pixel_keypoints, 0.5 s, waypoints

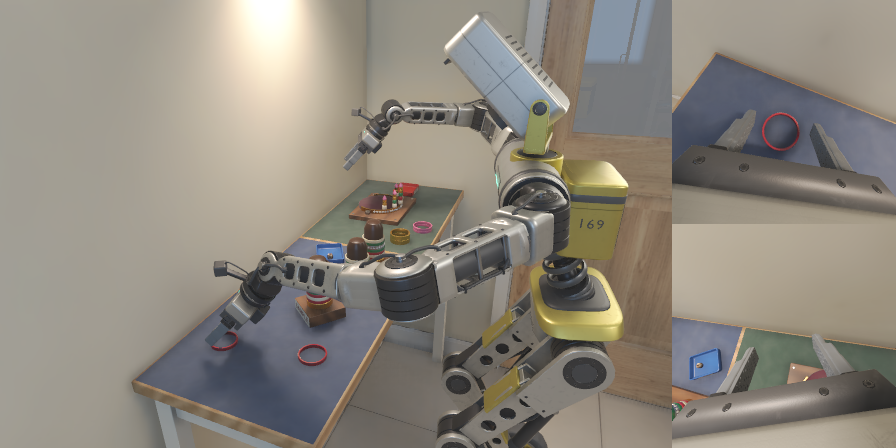R 38 -198 1517, -64 68 35, 5 -42 91, 76. L -238 214 997, -62 62 47, 26 -40 88, 76. Base. Camera 640, -3 -91 -41

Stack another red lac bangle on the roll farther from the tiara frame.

R536364500 L418618512397644511376686512 B500500500
